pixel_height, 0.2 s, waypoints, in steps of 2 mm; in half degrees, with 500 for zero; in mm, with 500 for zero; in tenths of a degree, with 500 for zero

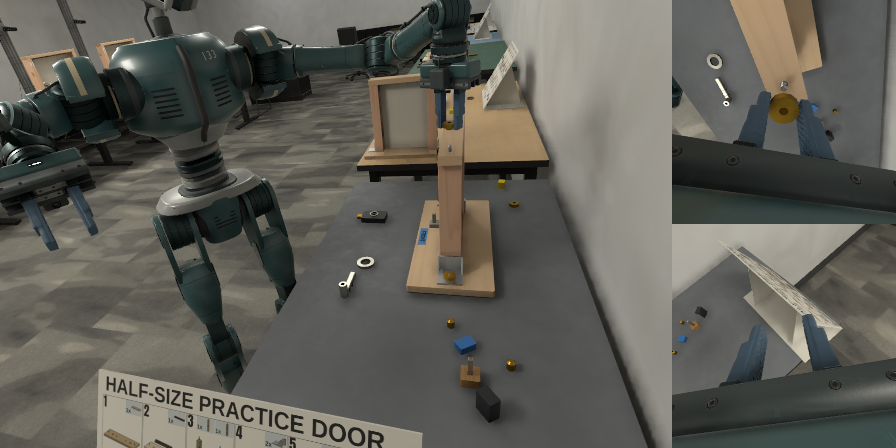R -387 212 461, 51 58 -63, -77 0 -63, 38. L 205 249 838, 0 100 -1, 69 0 -73, 28. Base. Camera 1378, -7 48 88, 99 14 0

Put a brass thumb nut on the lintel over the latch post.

R069231583500499501500 L449127558500499501472 B500500500
